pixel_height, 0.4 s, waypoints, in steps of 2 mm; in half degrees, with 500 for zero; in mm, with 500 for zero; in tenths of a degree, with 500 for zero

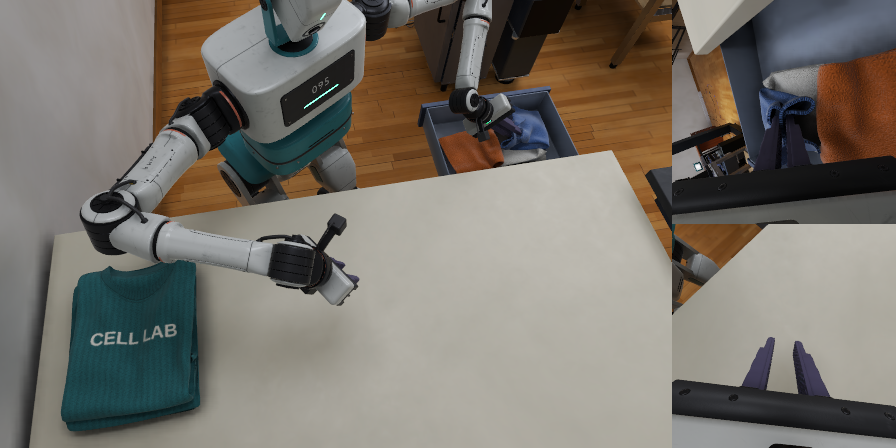R 3 881 341, 31 91 29, 68 0 -74, 30. L 503 1117 875, 73 67 13, -66 74 -12, 8. Base. Camera 1871, -2 89 46, 100 2 0

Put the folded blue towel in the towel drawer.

R345274495 L512129378500500499520 B500500500
